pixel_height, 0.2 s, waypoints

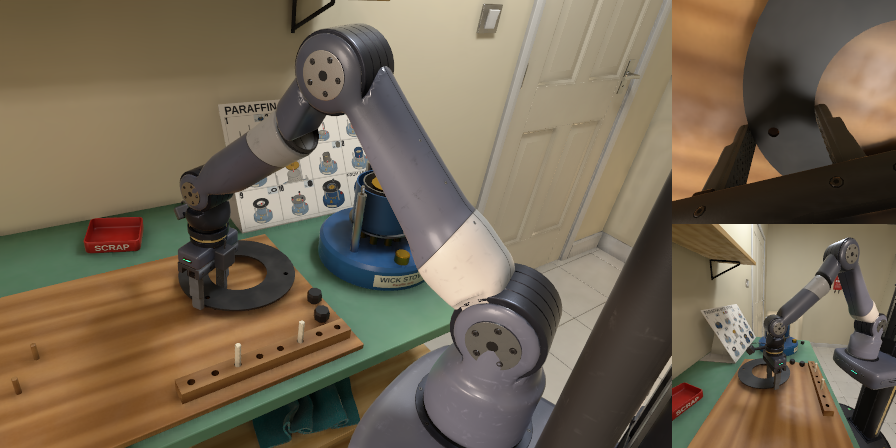R -173 615 735, 0 100 0, 45 0 89, 57. Base. Camera 650, 5 51 86, 99 -10 0

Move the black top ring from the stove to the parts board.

R210293031500502500515 B500500500
